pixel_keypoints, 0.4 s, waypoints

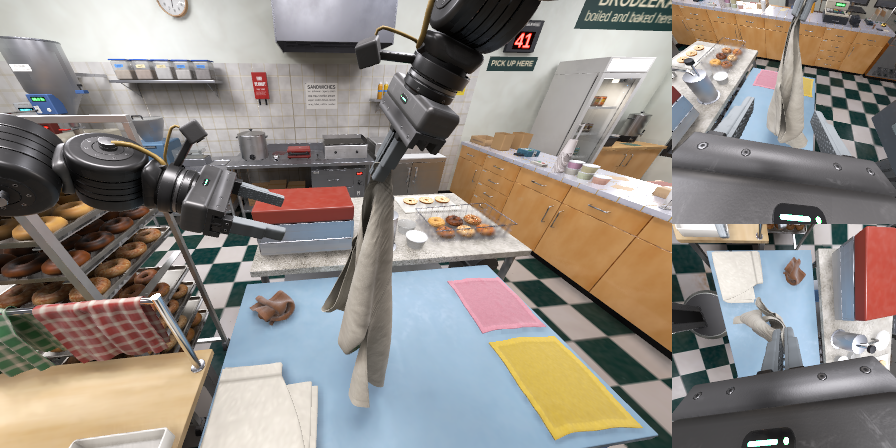R 70 -84 358, -34 63 70, -18 -77 61, 4. L -99 -15 370, 88 23 42, 20 63 -75, 80. Base. Head -12 32. Camera 1662, 0 -85 -52

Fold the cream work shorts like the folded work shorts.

R588303497544425502540414494 L357453499 B500500500 E500500
